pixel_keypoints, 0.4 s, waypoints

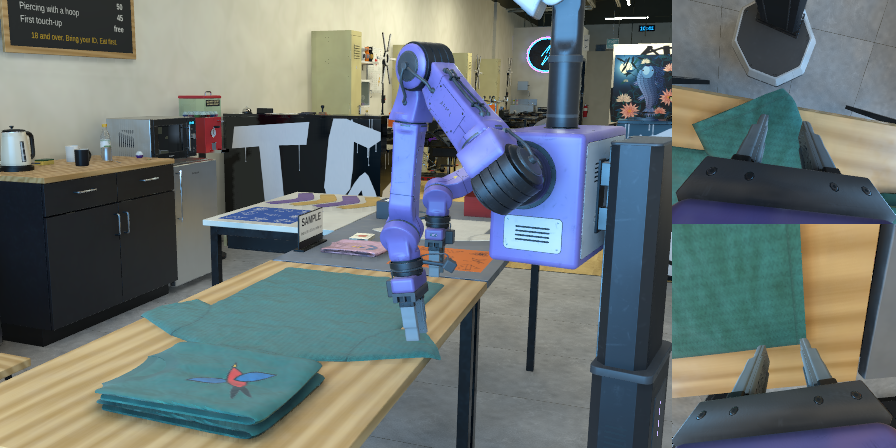R 275 127 2027, 0 98 18, 33 -17 93, 44. L 167 223 1538, 15 98 11, -39 16 -91, 44. Base. Camera 1346, 0 -98 -18

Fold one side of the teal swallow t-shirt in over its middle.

R599524505594591505601583504 L573595507576686507585671507 B500500500
